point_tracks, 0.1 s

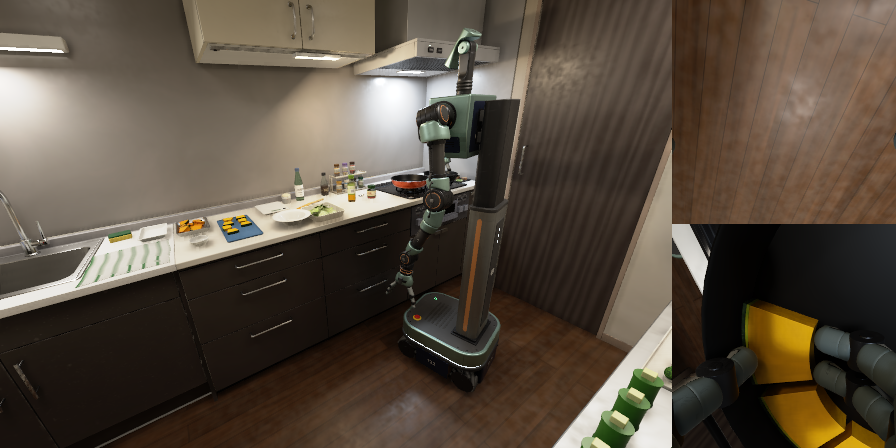R 803 -346 1965, 11 99 5, -13 -3 99, 33, tips 0 -24 145, 12 26 146, -12 25 146. L 328 375 1361, -8 93 36, 68 31 -66, 126, tips 0 75 145, 12 -74 147, -12 -74 147. Base. Camera 1359, -6 -93 -36
0: (443.4, 159.2, 1.960)
1: (446.9, 175.2, 1.939)
2: (443.0, 176.2, 1.992)
3: (0.000, -0.024, 0.145)
4: (0.012, 0.026, 0.146)
5: (-0.012, 0.025, 0.146)
10: (403.7, 276.7, 1.318)
11: (412.4, 304.4, 1.312)
12: (388.0, 290.2, 1.409)
13: (0.000, 0.075, 0.145)
14: (0.012, -0.074, 0.147)
15: (-0.012, -0.074, 0.147)
base: (0.000, 0.000, 0.000)

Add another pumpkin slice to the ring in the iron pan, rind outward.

0: (443.4, 159.2, 1.959)
1: (446.9, 175.1, 1.938)
2: (442.9, 176.2, 1.992)
3: (0.000, -0.027, 0.146)
4: (0.012, 0.025, 0.146)
10: (403.8, 276.7, 1.318)
11: (412.4, 304.4, 1.312)
12: (388.0, 290.2, 1.409)
